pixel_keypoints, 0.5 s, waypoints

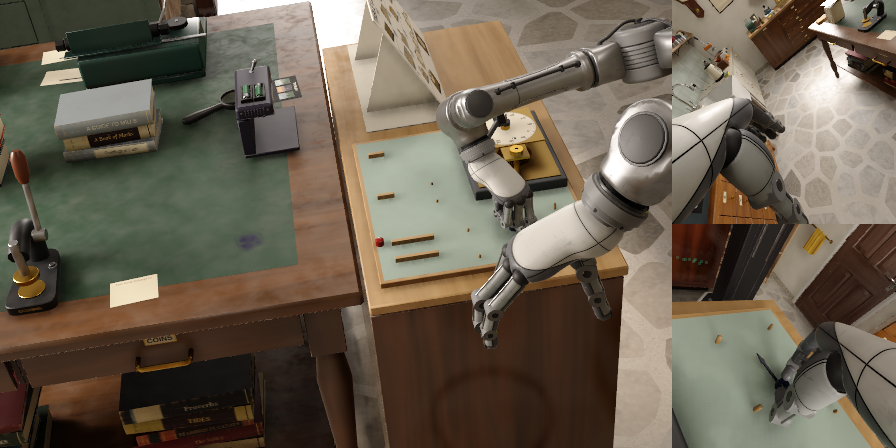R 327 6 1841, 14 81 57, 56 41 -72, 3, tips 18 37 122, 18 66 123, 7 47 69, -11 45 61. L 220 94 1056, 13 79 60, 99 -16 -1, 104, tips 9 10 133, 25 -112 135, 6 -113 135, -11 -113 131. Base. Camera 1172, -13 -79 -60

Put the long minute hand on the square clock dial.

R672411494672491493678496496t500506498i501495498m500501499r500501499 L705498500763618500648645500 B500500500
